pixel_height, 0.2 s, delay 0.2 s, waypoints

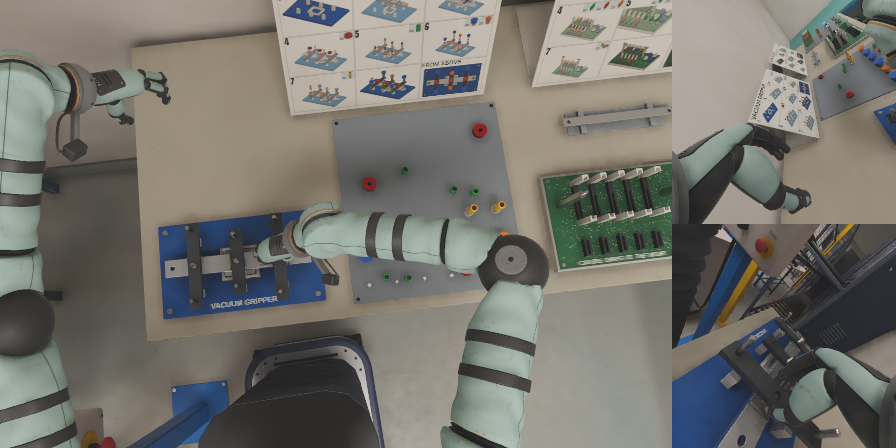R -116 974 105, 0 100 2, -99 0 -12, 19, tips 13 22 104, 20 54 106, 6 54 105. L -300 746 311, 0 100 0, -79 0 -62, 50, tips 13 -8 105, 20 -71 106, 5 -71 106. Base. Camera 1042, 0 99 17, 100 0 0

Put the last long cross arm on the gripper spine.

R278256051500500500485t501520494i499490497m499491497 L144107296500500500500t500500500i500499500m500499500
